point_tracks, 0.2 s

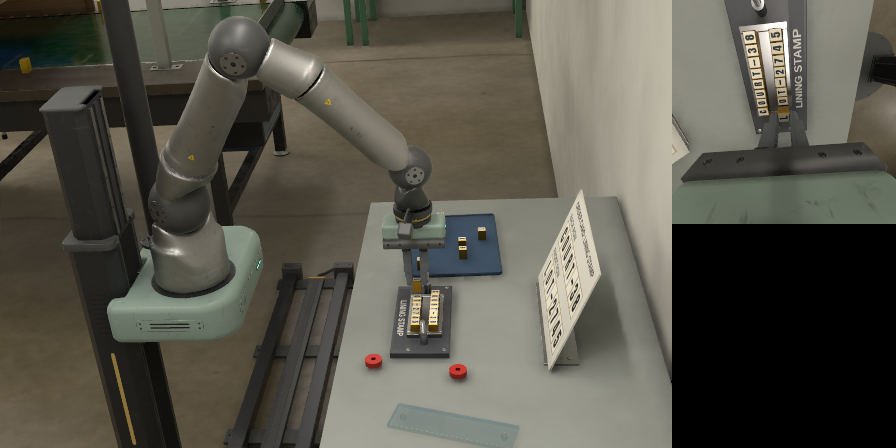R 150 99 1761, 9 88 46, -99 2 16, 15. Base. Camera 977, -9 -88 -46
0: (412.6, 219.3, 1.705)
1: (425.6, 276.5, 1.758)
2: (406.6, 276.8, 1.763)
base: (0.000, 0.000, 0.000)

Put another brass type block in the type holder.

0: (412.9, 224.8, 1.712)
1: (421.7, 281.8, 1.766)
2: (410.9, 281.9, 1.769)
